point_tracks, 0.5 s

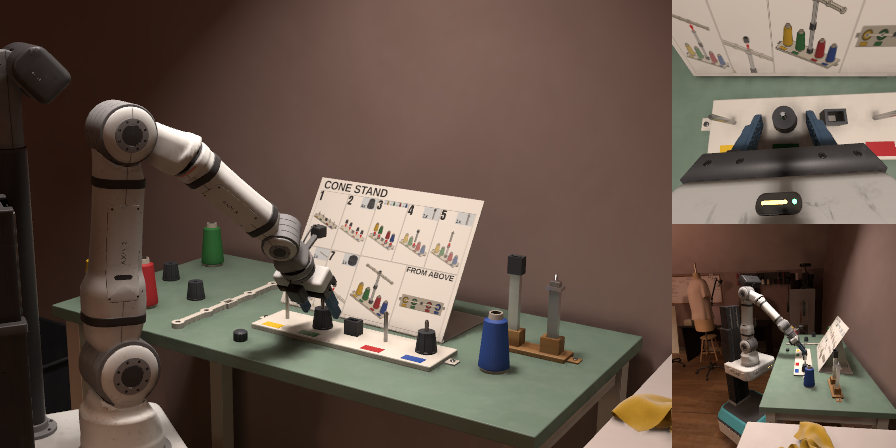R -31 171 1909, 32 66 69, 85 13 -51, 62. Base. Camera 655, 1 -97 -23
0: (299.4, 270.7, 1.827)
1: (302.8, 304.1, 1.930)
2: (336.8, 311.1, 1.888)
base: (0.000, 0.000, 0.000)

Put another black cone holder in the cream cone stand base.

0: (256.7, 246.8, 1.819)
1: (255.6, 281.7, 1.922)
2: (292.0, 286.6, 1.892)
